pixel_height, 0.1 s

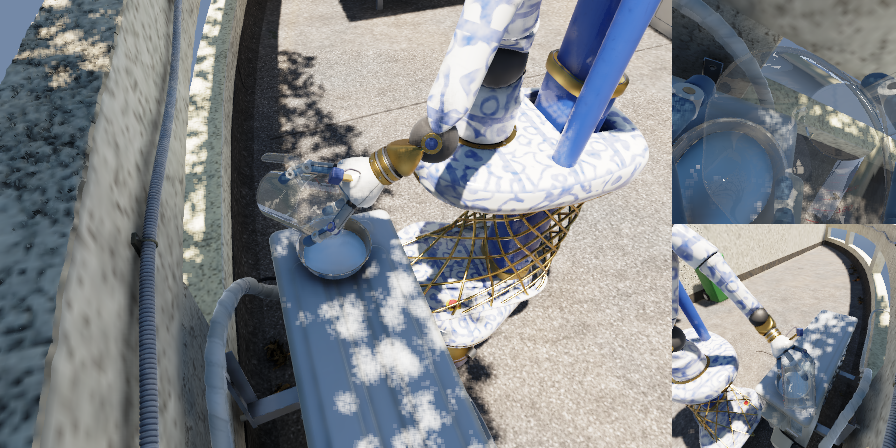R -70 583 522, -81 58 -4, -8 -5 100, 119, tips 0 -65 149, 60 35 147, -59 34 147. Camera 728, -3 77 64, 100 4 0

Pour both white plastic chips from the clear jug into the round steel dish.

R303205136513498514485t499501501i472494501m527497500
